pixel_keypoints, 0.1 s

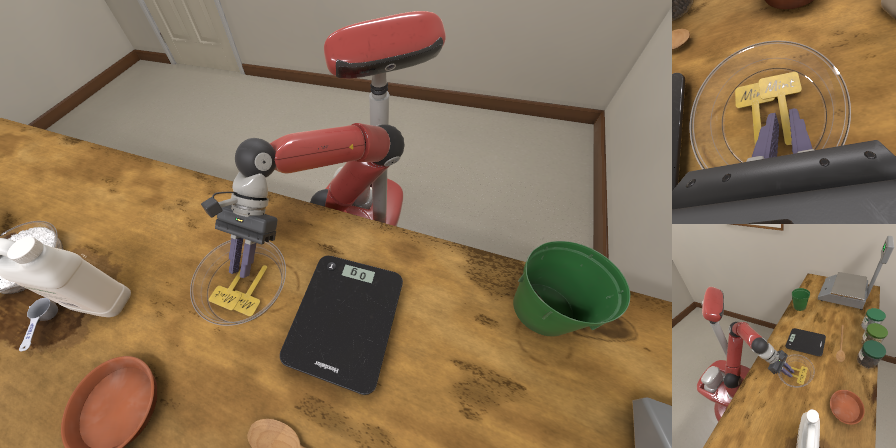R -195 91 655, -20 96 22, -91 -26 32, 16. Camera 1499, -11 -58 -81

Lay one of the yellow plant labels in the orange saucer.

R412481501410569502397562499
